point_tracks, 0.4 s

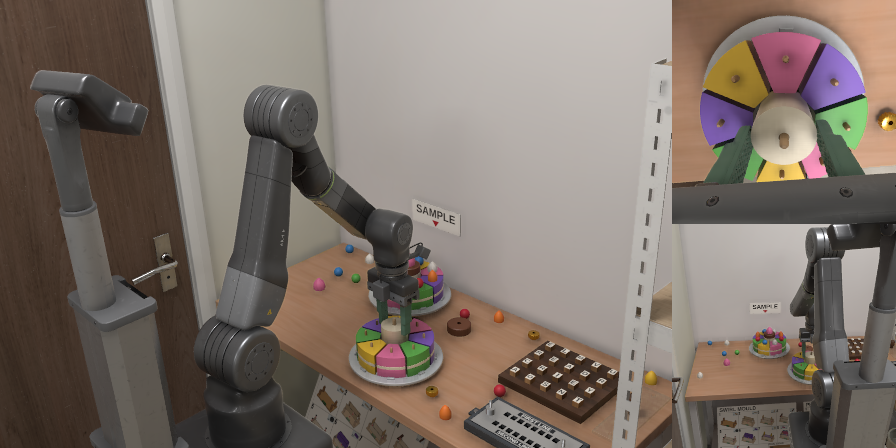R 127 215 1689, 7 91 41, 66 27 -70, 57. Base. Camera 999, -7 -91 -41
0: (391.4, 273.5, 1.639)
1: (381.0, 316.1, 1.716)
2: (406.2, 328.8, 1.662)
base: (0.000, 0.000, 0.000)

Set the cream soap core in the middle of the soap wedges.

0: (391.7, 282.2, 1.648)
1: (382.9, 325.1, 1.720)
2: (404.7, 336.3, 1.674)
